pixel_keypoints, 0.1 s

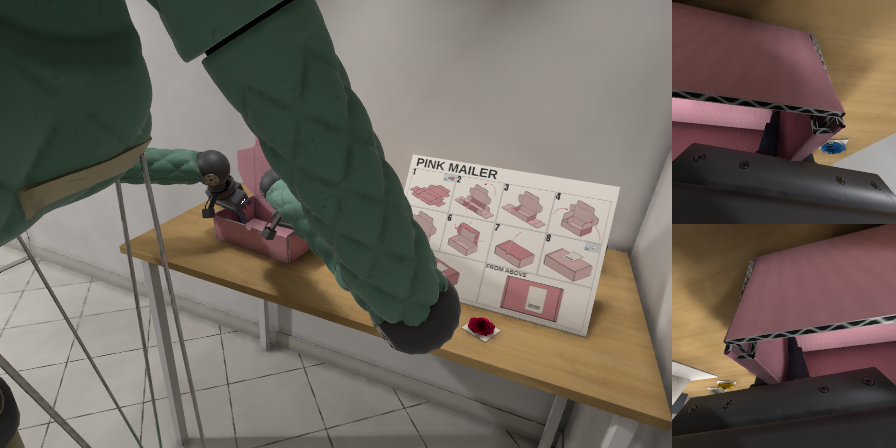R -67 42 1132, 29 60 74, -86 -17 47, 13. L -271 -14 1238, 16 59 79, -85 -33 42, 14. Base. Camera 562, 3 -90 -44

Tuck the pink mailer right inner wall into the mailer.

R456487506478531506469529503 L389458501400494501407499505 B500500500
